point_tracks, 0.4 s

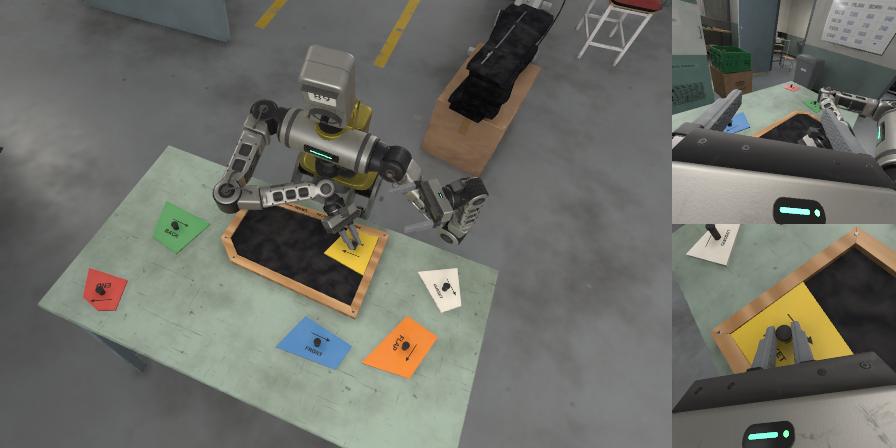R 58 62 1435, 45 84 30, -75 54 -39, 21. L 170 -37 1172, -96 24 -14, -28 -81 51, 110. Base. Camera 1293, 7 -52 -85
0: (336.3, 210.5, 1.399)
1: (357.6, 238.9, 1.443)
2: (348.3, 245.9, 1.427)
10: (442.5, 198.2, 1.189)
11: (391.5, 189.6, 1.205)
12: (409.0, 229.3, 1.139)
base: (0.000, 0.000, 0.000)

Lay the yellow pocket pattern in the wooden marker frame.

0: (336.6, 210.9, 1.401)
1: (355.5, 241.1, 1.441)
2: (351.0, 244.5, 1.433)
10: (442.5, 198.2, 1.189)
11: (391.5, 189.6, 1.205)
12: (409.0, 229.2, 1.139)
